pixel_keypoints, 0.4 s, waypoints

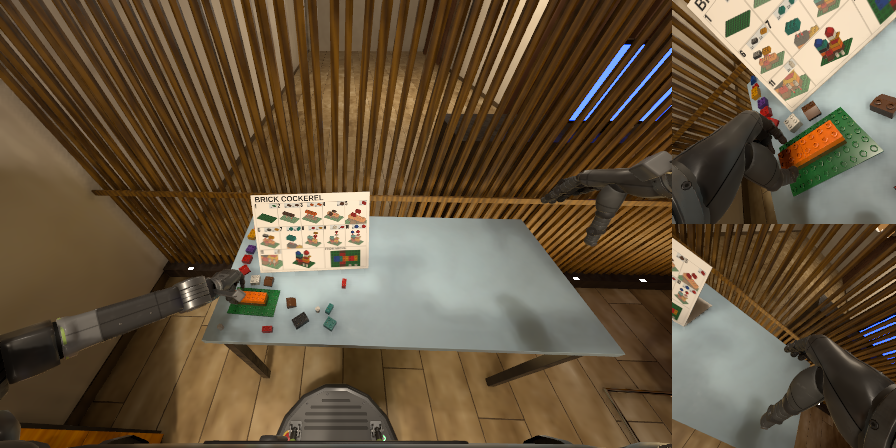R 469 -14 451, 0 70 72, 0 -72 70, 96, tips 15 -12 123, 21 106 124, 4 106 125, -13 107 122, -28 104 102. L -325 230 751, -1 70 72, -8 72 -69, 24, tips 15 -19 124, 15 -74 126, 7 -43 69, -10 -40 60, -22 -40 54. Base. Head 0 46. Camera 759, 0 -70 -72

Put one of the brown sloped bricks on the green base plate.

R784410499 L403568473409610471414587481t500501500i500500500m499499505r500500504l500501504 B500500500 E500500
